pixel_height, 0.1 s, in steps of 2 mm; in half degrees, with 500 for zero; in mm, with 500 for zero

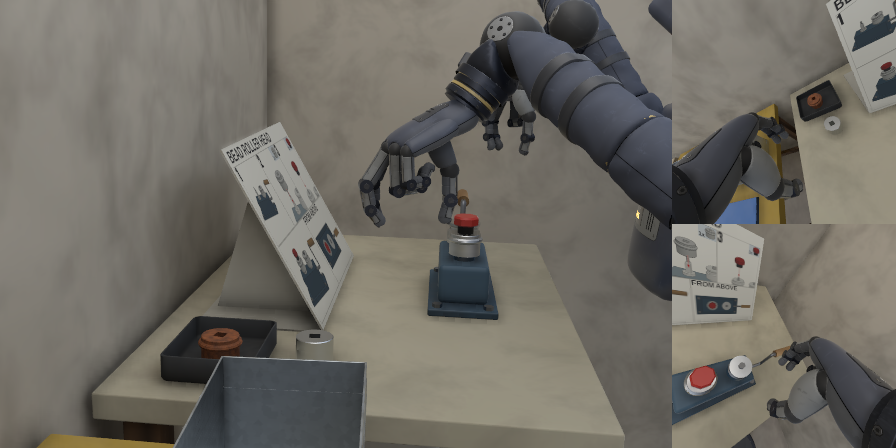R 293 159 1312, 0 100 0, -52 0 86, 52, tips 15 13 124, 24 80 125, 6 80 126, -10 40 66, -21 39 59. L 93 193 903, 0 100 0, 99 0 12, 64, tips 15 -7 124, 23 -86 126, 6 -87 126, -10 -41 66, -21 -39 60. Camera 1215, 0 22 97, 100 -2 0

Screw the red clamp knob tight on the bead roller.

done
